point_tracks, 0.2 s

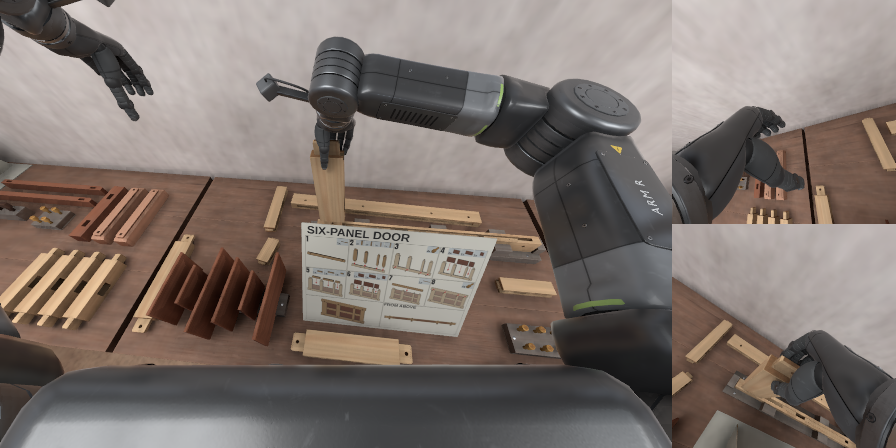R -24 -153 517, -9 62 78, 7 -77 63, 22, tips 15 26 125, 22 64 126, 4 64 125, -13 63 122, -27 61 109. L -400 -251 454, 0 57 82, 24 80 -56, 85, tips 15 3 125, 21 -97 125, 4 -97 125, -13 -97 122, -27 -95 107. Base. Head 0 55. Camera 671, 0 -57 -82
0: (327.9, 102.8, 0.424)
1: (323.6, 162.4, 0.504)
2: (325.3, 151.5, 0.531)
3: (0.015, 0.026, 0.125)
4: (0.022, 0.064, 0.126)
5: (0.004, 0.064, 0.125)
6: (-0.013, 0.063, 0.122)
7: (-0.027, 0.061, 0.109)
10: (82.9, 21.6, 0.356)
11: (130.8, 112.6, 0.425)
12: (143.8, 87.2, 0.483)
13: (0.015, 0.003, 0.125)
14: (0.021, -0.097, 0.125)
15: (0.004, -0.097, 0.125)
16: (-0.013, -0.097, 0.122)
17: (-0.027, -0.095, 0.107)
base: (0.000, 0.000, 0.000)
head: (-0.001, 0.958)

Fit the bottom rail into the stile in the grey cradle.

0: (328.2, 103.4, 0.425)
1: (324.2, 160.8, 0.509)
2: (325.3, 153.8, 0.526)
3: (0.017, 0.056, 0.113)
4: (0.021, 0.046, 0.120)
5: (0.004, 0.059, 0.124)
6: (-0.012, 0.059, 0.120)
7: (-0.026, 0.061, 0.109)
10: (82.8, 21.5, 0.355)
11: (130.7, 112.6, 0.425)
12: (143.7, 87.2, 0.483)
13: (0.015, 0.002, 0.125)
16: (-0.013, -0.098, 0.122)
17: (-0.028, -0.097, 0.106)
